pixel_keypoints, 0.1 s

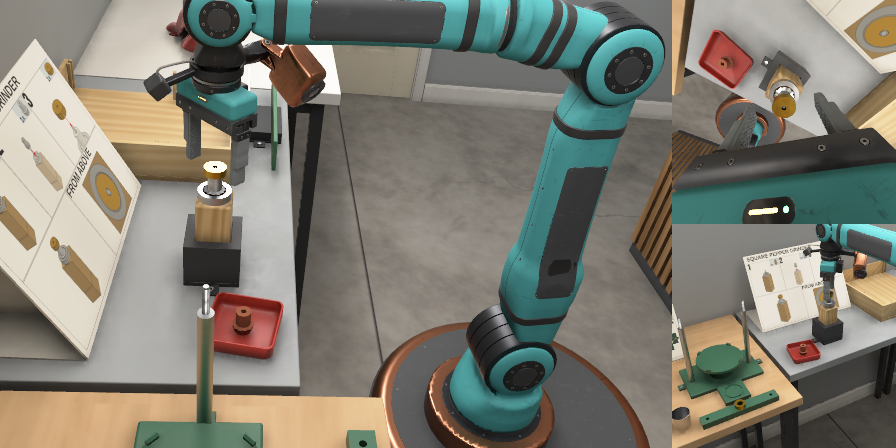R -171 -87 998, -11 81 58, -76 -45 47, 80. Camera 724, 12 -81 -58

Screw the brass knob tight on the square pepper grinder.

R387250478411394479362351480
